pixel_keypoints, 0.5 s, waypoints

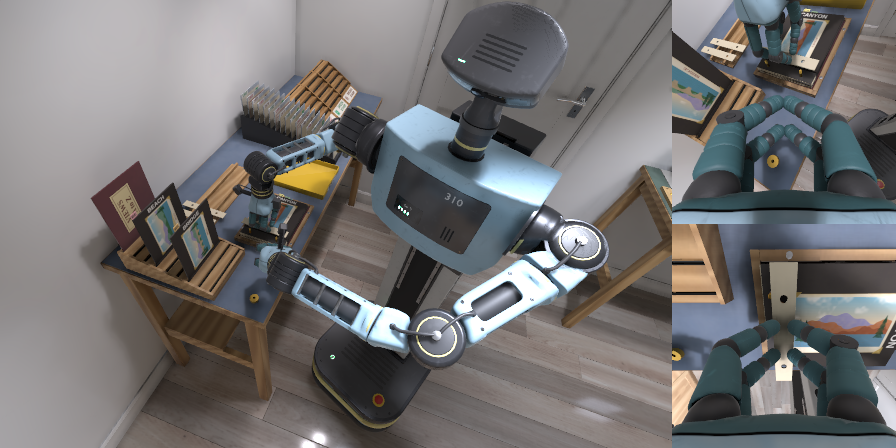R -219 1 1043, -11 67 74, 31 -68 66, 7, tips 19 -12 130, 19 12 130, -19 11 130, -19 -12 130. L -171 77 896, -33 -10 94, 93 12 34, 0, tips 19 6 130, 19 -7 131, -19 -6 130, -19 7 131. Base. Camera 1667, 11 -67 -73

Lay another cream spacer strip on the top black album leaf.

R424466501425511503428505497t500504498i500493497m500491496r500509496 L443556500t500499500i500504498m500504499r500496498 B500500500
